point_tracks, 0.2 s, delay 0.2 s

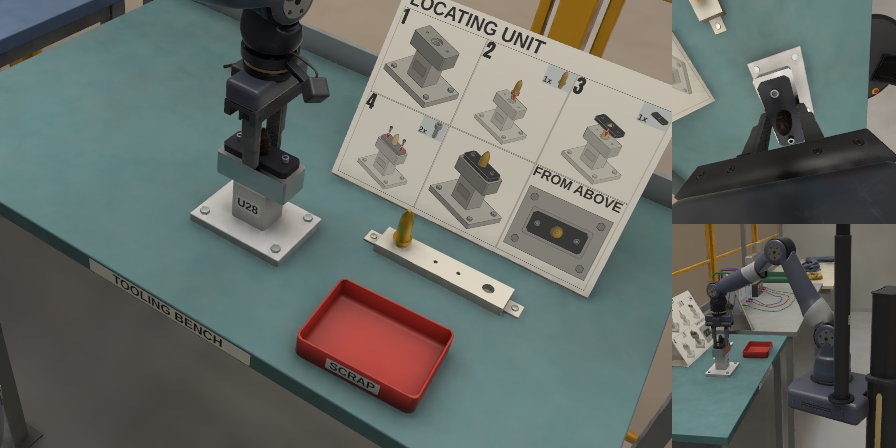R -96 -98 979, -13 73 67, -52 52 -68, 40. Base. Camera 723, 13 -73 -67
0: (268.0, 67.3, 0.899)
1: (274.1, 137.4, 0.999)
2: (247.5, 158.1, 0.959)
base: (0.000, 0.000, 0.000)

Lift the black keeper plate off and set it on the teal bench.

0: (271.3, 40.1, 0.875)
1: (275.1, 116.3, 0.972)
2: (252.4, 133.2, 0.939)
